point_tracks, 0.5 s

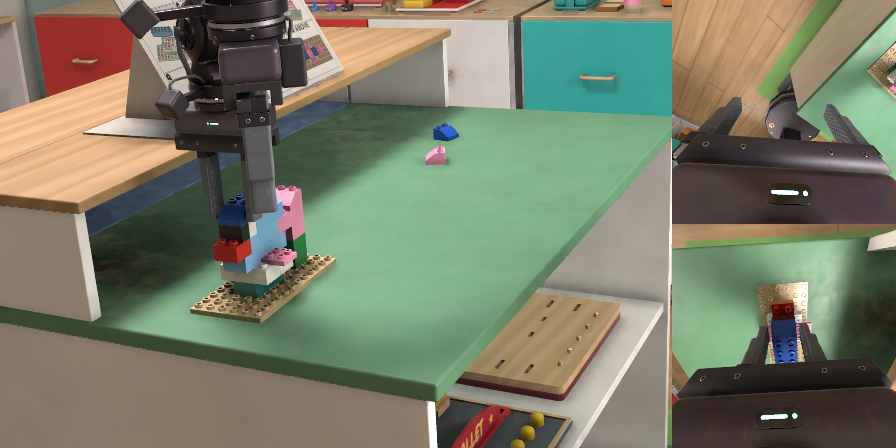R -116 -18 1290, 8 94 33, -89 -8 44, 40. L -63 -41 956, 8 94 34, -8 -33 94, 110. Base. Camera 519, -8 -94 -33
0: (222.3, 105.5, 1.250)
1: (256.3, 209.1, 1.276)
2: (211.9, 205.3, 1.303)
10: (247.0, 35.2, 0.916)
11: (260.4, 154.4, 1.017)
12: (262.4, 198.7, 0.895)
base: (0.000, 0.000, 0.000)

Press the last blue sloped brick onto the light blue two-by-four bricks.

0: (225.0, 63.5, 1.250)
1: (262.6, 168.7, 1.273)
2: (210.9, 163.9, 1.308)
10: (247.1, 35.2, 0.916)
11: (260.5, 154.5, 1.017)
12: (262.5, 198.7, 0.895)
